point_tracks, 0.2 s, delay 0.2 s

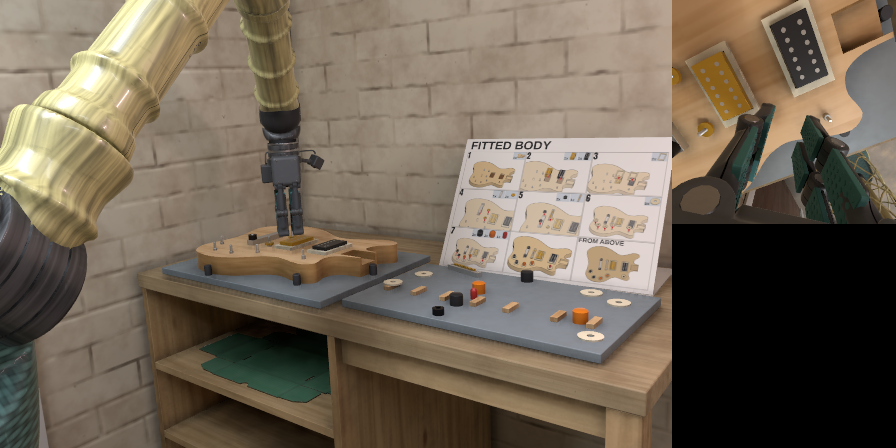R -96 2 1336, 7 98 21, 15 19 -97, 30. Camera 1257, -6 -98 -20
0: (283.9, 166.7, 1.311)
1: (287.8, 221.5, 1.360)
2: (289.9, 226.2, 1.311)

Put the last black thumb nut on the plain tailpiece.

0: (302.1, 168.1, 1.264)
1: (299.6, 225.7, 1.308)
2: (314.2, 228.9, 1.269)
